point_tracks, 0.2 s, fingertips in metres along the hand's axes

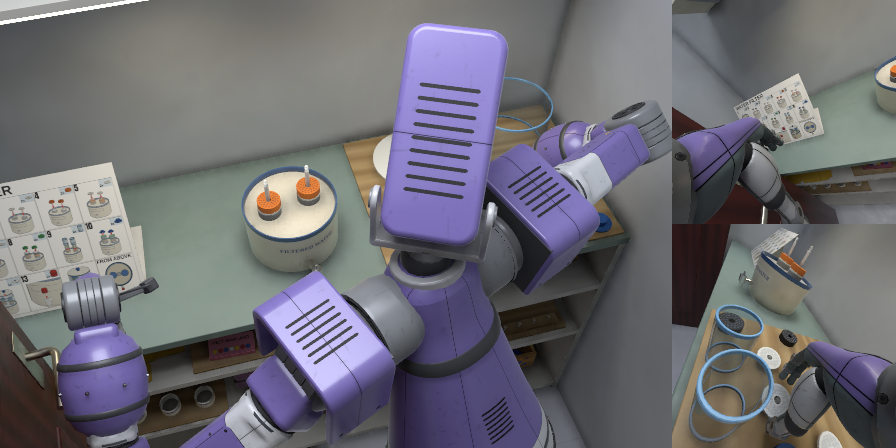R 296 -14 1624, 1 62 78, -94 -26 22, 56, tips 15 11 124, 24 82 126, 6 82 125, -10 40 66. L -380 158 1164, 3 63 78, 61 61 -51, 96, tips 15 12 123, 21 -106 124, 4 -106 125, -13 -107 122. Base. Camera 1307, -3 -63 -78
0: (469.7, 182.5, 1.530)
1: (478.5, 221.2, 1.616)
2: (446.5, 212.7, 1.633)
3 thumb: (0.015, 0.011, 0.124)
4 index: (0.024, 0.082, 0.126)
5 middle: (0.006, 0.082, 0.125)
6 ring: (-0.010, 0.040, 0.066)
10: (84.9, 277.1, 1.071)
11: (122.8, 342.0, 1.134)
12: (92.3, 294.7, 1.194)
13 thumb: (0.015, 0.012, 0.123)
14 index: (0.021, -0.106, 0.124)
15 middle: (0.004, -0.106, 0.125)
16 ring: (-0.013, -0.107, 0.122)
base: (0.000, 0.000, 0.000)

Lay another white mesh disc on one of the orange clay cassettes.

0: (469.1, 185.9, 1.539)
1: (477.1, 224.0, 1.625)
2: (446.8, 215.8, 1.641)
3 thumb: (0.015, 0.014, 0.124)
4 index: (0.024, 0.079, 0.126)
5 middle: (0.006, 0.079, 0.125)
10: (84.9, 277.1, 1.071)
11: (122.8, 342.1, 1.134)
12: (92.2, 294.8, 1.194)
